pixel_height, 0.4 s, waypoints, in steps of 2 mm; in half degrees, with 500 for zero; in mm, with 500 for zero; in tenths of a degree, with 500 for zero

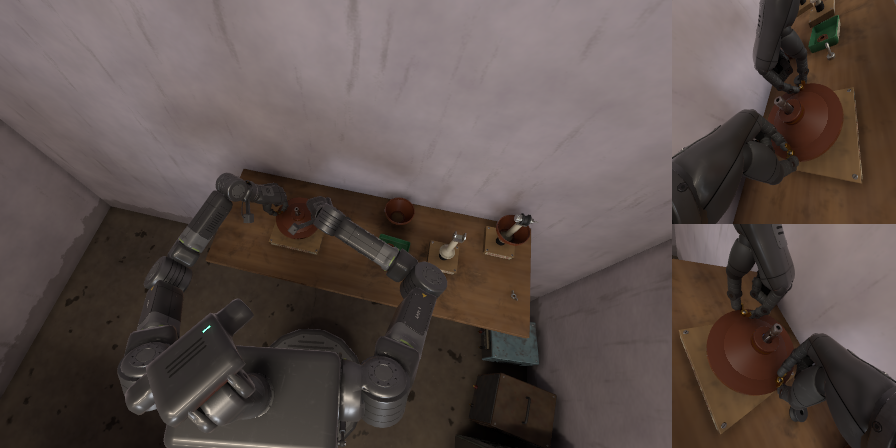R -75 1073 509, -1 100 0, -33 0 94, 1, tips 7 34 123, 17 57 125, 7 44 65, -10 41 58, -21 41 52. L -205 1074 544, 0 100 0, -94 0 -34, 4, tips 21 -33 124, 15 -61 126, 6 -44 70, -9 -40 61, -20 -39 55. Base. Camera 1988, -1 91 42, 100 1 0

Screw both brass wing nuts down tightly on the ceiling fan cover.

R316218458500548499499t509510498i501492497m500501498r499501499l500501499 L278210457499551499496t495492498i502511497m500500496r499499496l500499497 B500500500
